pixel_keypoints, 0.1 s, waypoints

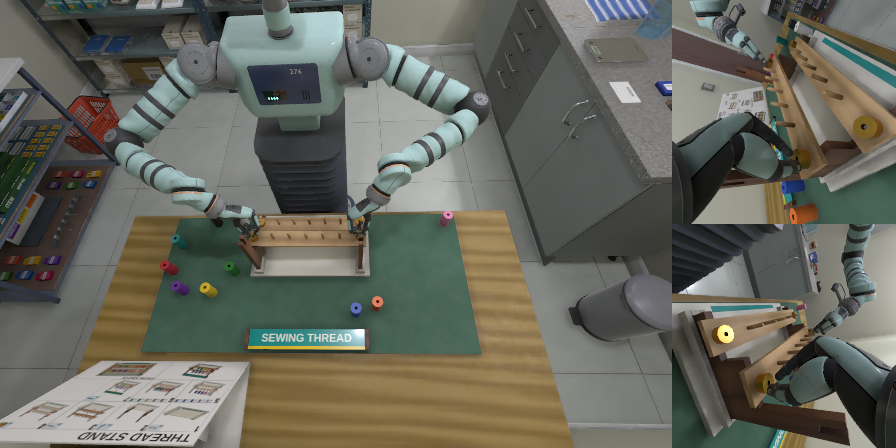R -241 27 867, 17 78 60, 97 -25 4, 1, tips 13 29 105, 13 50 105, 5 37 62. L 68 24 854, 12 79 60, 97 -23 11, 2, tips 13 -29 105, 13 -50 105, 5 -37 62. Base. Camera 913, -5 -48 -88

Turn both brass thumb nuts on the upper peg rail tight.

R391467492414515498417511500t501500500i499501500m500499499 L512462495525510500521513498t500500500i500500500m500500500 B500500500
